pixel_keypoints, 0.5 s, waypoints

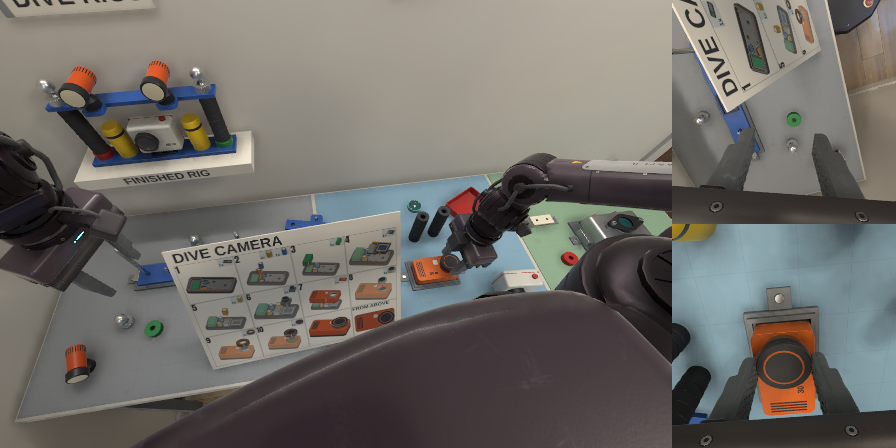R 276 87 718, -13 55 82, 15 83 -54, 45. L -315 67 434, 0 54 84, -25 81 -52, 49. Base. Camera 718, 0 -54 -84

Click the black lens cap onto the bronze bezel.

R639516508609539503617571511 L216502499265602499295538499 B500500500
